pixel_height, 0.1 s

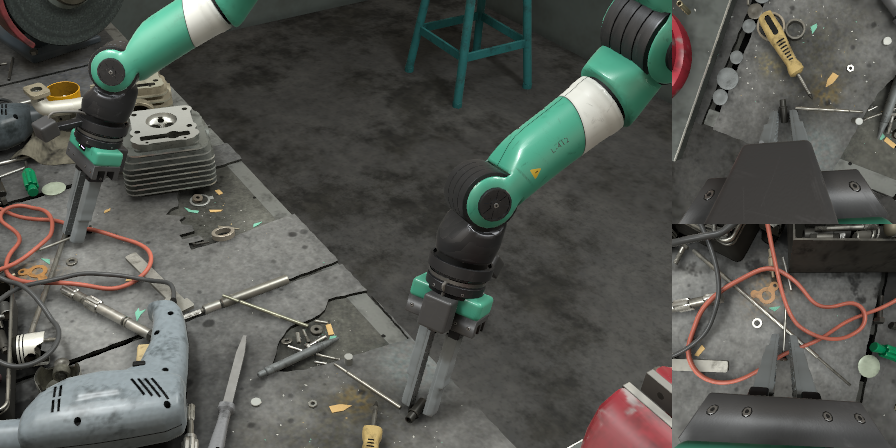R -359 703 919, -33 91 -26, -62 0 78, 14. L 105 706 619, -21 92 -33, -83 0 55, 16. Base. Camera 721, 1 60 80, 100 -1 0

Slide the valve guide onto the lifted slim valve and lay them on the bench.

R075230017500500499486 L421398015500500500484 B500500500
